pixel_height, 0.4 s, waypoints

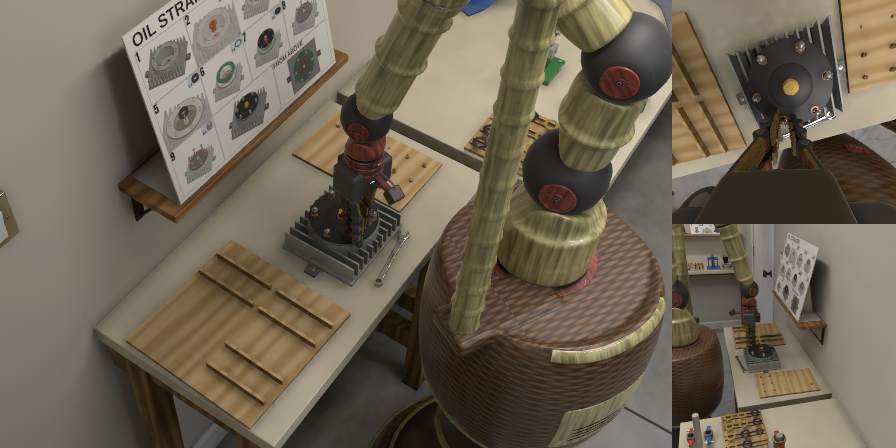R 75 1248 1034, 0 100 0, 76 0 65, 13. Camera 1329, 2 77 64, 100 -3 0

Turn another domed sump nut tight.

R357229081500500500487
